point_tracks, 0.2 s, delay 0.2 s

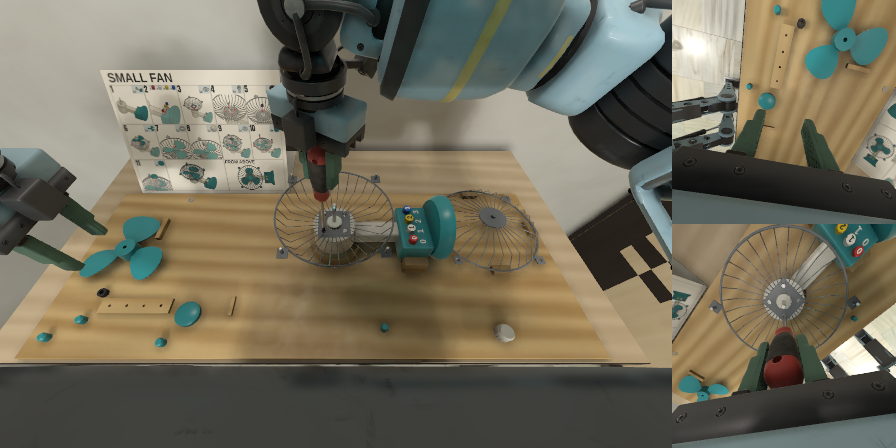R -23 -76 371, 0 57 82, 84 45 -31, 33. L -352 29 333, 0 58 81, 1 -81 58, 46. Base. Head 0 55. Camera 515, 0 -58 -82
0: (314.6, 95.7, 0.272)
1: (306.3, 167.4, 0.379)
2: (334.1, 180.6, 0.363)
10: (-23.8, 181.6, 0.236)
11: (95.0, 224.8, 0.352)
12: (65.4, 265.8, 0.314)
base: (0.000, 0.000, 0.000)
head: (0.001, 0.954)

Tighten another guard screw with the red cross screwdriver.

0: (313.9, 98.4, 0.275)
1: (319.9, 171.3, 0.378)
2: (319.9, 180.3, 0.367)
10: (-23.3, 181.3, 0.236)
11: (95.3, 224.6, 0.353)
12: (65.7, 265.6, 0.314)
